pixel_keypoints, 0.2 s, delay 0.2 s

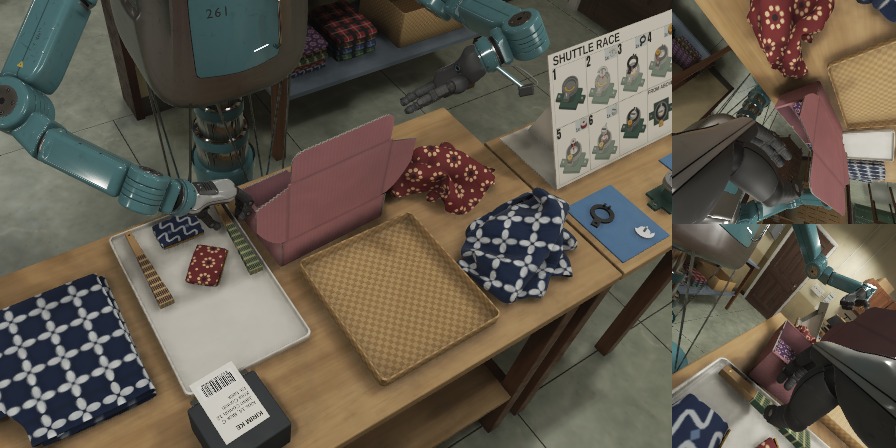R -210 -11 1235, 12 54 83, 85 -49 19, 34, tips 15 22 124, 21 71 126, 4 72 125. L 145 -217 1144, -79 50 -35, 40 -3 -92, 32, tips 15 -23 124, 21 -70 125, 4 -70 125. Base. Camera 1012, 7 -64 -76

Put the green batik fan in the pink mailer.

R375455524379519521406497522t500500500i500500500m500500500 L626277500585314502573322498t500500500i500499500m500500500 B500500500
